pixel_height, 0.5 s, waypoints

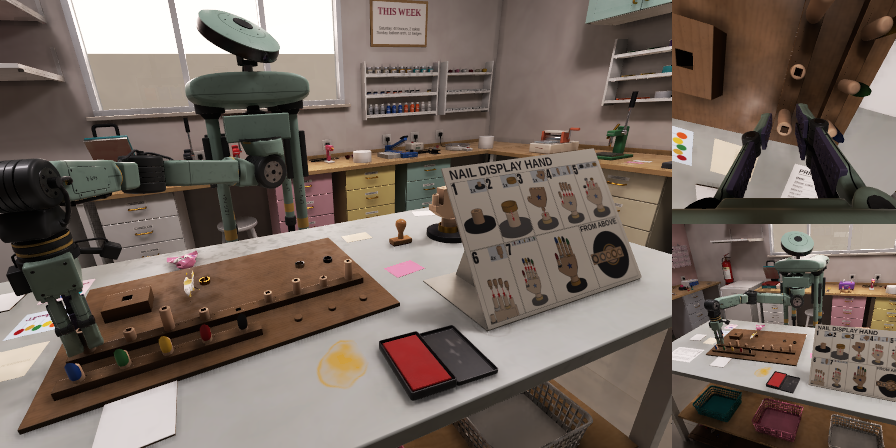R -428 315 418, -1 100 3, 63 3 -78, 30. Base. Camera 378, -2 34 94, 100 6 0

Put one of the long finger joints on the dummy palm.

R082336056500500500470
